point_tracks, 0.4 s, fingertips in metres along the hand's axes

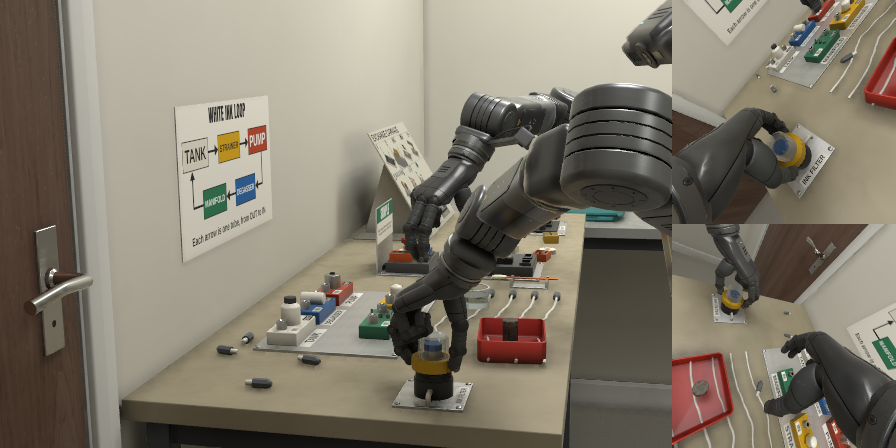R 168 37 1474, 2 99 17, -83 11 -55, 80, tips 15 -1 125, 24 94 125, 6 94 126, -10 40 66, -22 39 60. L 129 175 1257, 6 98 21, 77 9 -64, 49, tips 13 -15 124, 24 -80 125, 5 -80 125, -10 -41 57, -22 -41 51. Base. Camera 445, -2 -99 -17
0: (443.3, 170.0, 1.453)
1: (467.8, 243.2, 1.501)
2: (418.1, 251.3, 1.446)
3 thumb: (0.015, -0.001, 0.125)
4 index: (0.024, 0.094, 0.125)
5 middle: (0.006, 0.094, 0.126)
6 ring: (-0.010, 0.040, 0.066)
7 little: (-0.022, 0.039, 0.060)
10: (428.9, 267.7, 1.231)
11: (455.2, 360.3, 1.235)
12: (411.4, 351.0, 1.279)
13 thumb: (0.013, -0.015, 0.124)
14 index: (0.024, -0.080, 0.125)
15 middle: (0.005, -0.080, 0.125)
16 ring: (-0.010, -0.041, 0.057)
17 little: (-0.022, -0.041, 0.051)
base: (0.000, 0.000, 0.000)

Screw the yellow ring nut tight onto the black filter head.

0: (443.4, 170.1, 1.453)
1: (467.9, 243.3, 1.501)
2: (418.3, 251.5, 1.447)
7 little: (-0.021, 0.039, 0.060)
10: (426.9, 267.1, 1.236)
11: (441.5, 361.2, 1.233)
12: (424.5, 349.5, 1.284)
13 thumb: (0.018, -0.052, 0.113)
14 index: (0.022, -0.059, 0.122)
15 middle: (0.005, -0.060, 0.119)
16 ring: (-0.010, -0.042, 0.057)
17 little: (-0.021, -0.041, 0.051)
